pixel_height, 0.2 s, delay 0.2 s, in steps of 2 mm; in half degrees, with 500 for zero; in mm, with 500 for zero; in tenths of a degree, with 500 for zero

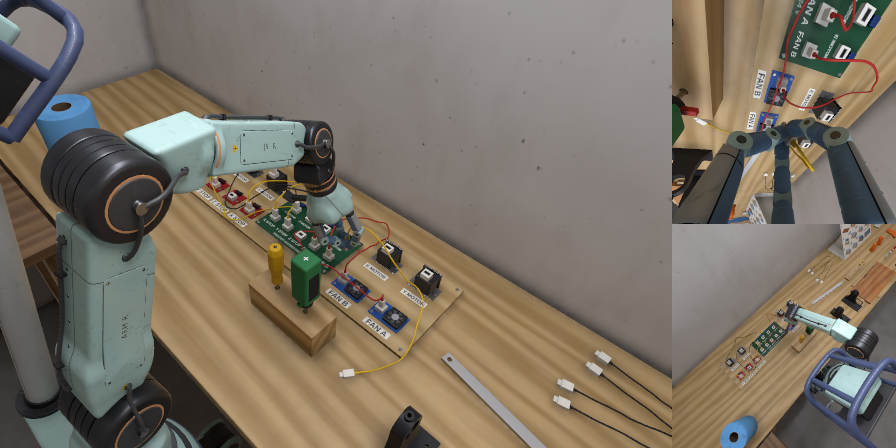R 43 664 652, 31 95 0, 78 -25 57, 4, tips 0 -3 144, 13 5 145, -12 4 145. Base. Camera 1679, 3 69 73, 100 -4 0

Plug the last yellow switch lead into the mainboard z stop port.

R315218499518481493497t500507496i478493486m523493486 B500500500
